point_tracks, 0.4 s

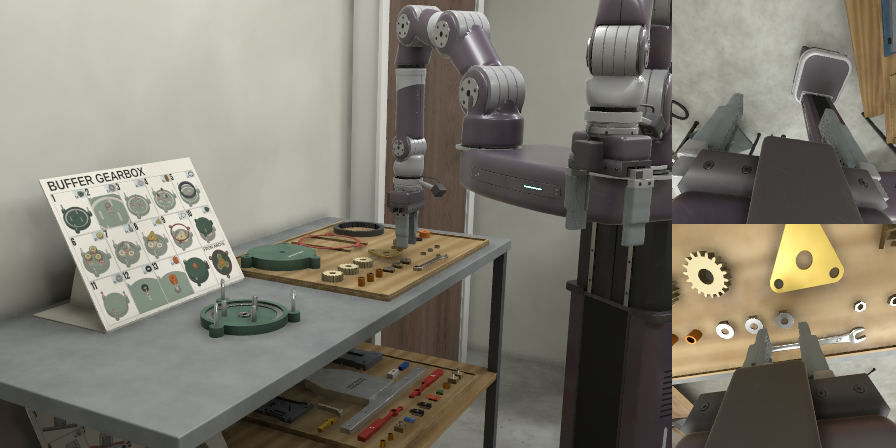R 167 39 1887, -1 98 19, 50 -16 85, 35. L 348 5 1032, -1 98 20, -41 -19 89, 94. Base. Camera 483, 1 -98 -20
0: (406.7, 189.7, 1.864)
1: (400.2, 241.7, 1.864)
2: (410.1, 237.5, 1.911)
10: (610.0, 134.5, 1.008)
11: (572.8, 218.8, 1.083)
12: (635.0, 235.7, 0.981)
base: (0.000, 0.000, 0.000)

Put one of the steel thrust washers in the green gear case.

0: (406.1, 203.9, 1.873)
1: (399.6, 255.5, 1.872)
2: (409.4, 251.1, 1.919)
10: (609.9, 134.7, 1.008)
11: (572.6, 218.9, 1.083)
12: (634.8, 235.8, 0.982)
